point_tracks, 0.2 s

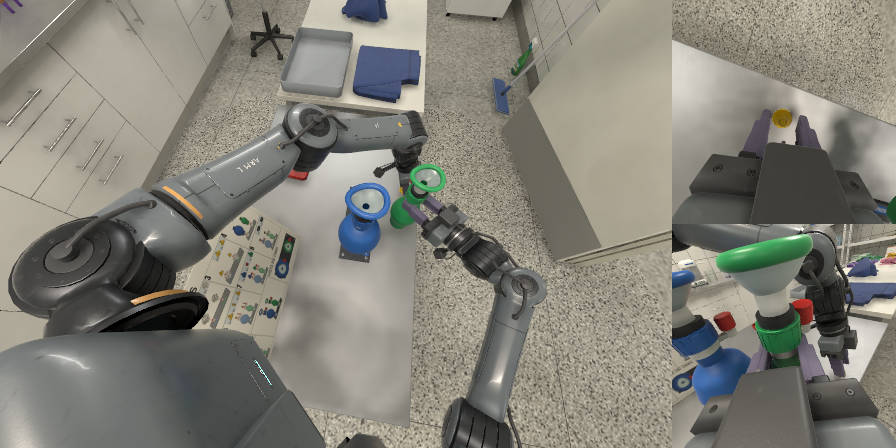R 199 -61 615, -60 -67 43, 79 -56 24, 38. L 249 -136 851, 26 37 89, 2 92 -39, 38. Base. Head 49 67. Camera 1507, 0 -38 -92
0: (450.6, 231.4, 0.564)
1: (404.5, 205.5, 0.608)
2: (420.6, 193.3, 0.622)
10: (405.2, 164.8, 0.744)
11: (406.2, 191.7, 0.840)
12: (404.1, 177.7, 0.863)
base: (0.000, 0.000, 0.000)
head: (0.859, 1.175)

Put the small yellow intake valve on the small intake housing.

0: (450.7, 231.2, 0.564)
1: (409.9, 201.2, 0.612)
2: (415.5, 197.0, 0.617)
10: (404.8, 165.7, 0.749)
11: (405.9, 192.4, 0.845)
12: (403.8, 178.4, 0.867)
head: (0.857, 1.175)
